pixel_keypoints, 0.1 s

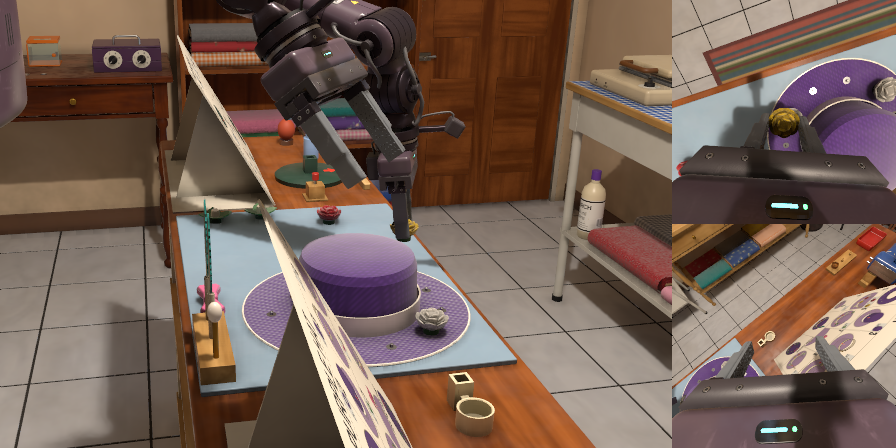R 35 -63 813, 56 83 2, -43 32 -85, 89. L 103 1 1270, 11 94 33, -17 35 -92, 41. Base. Camera 546, 2 -93 -36

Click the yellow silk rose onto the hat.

R465250500 L579406478586530483586511476 B500500500
